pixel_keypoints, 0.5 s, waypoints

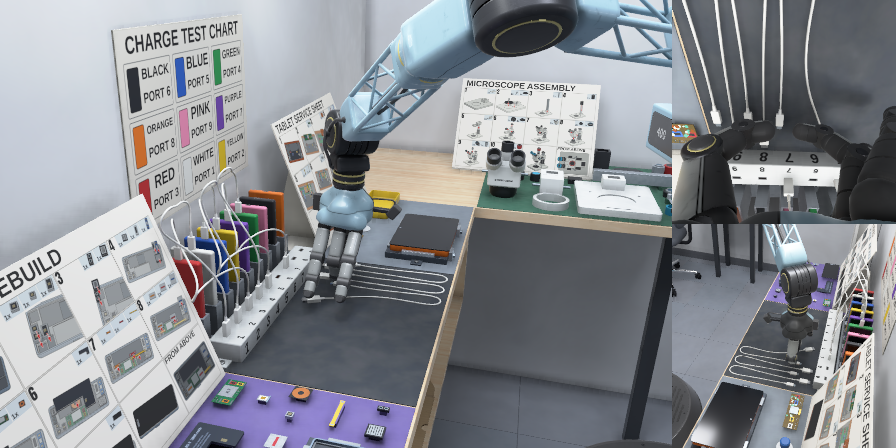R 12 92 1261, -6 93 36, -27 33 -90, 21, tips 0 -23 158, 30 125 157, 0 21 160, -30 116 164. Base. Camera 574, 1 -93 -36

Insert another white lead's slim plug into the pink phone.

R508503511507581511500595507t500501499i500500500m500500500r500507495 B500500500
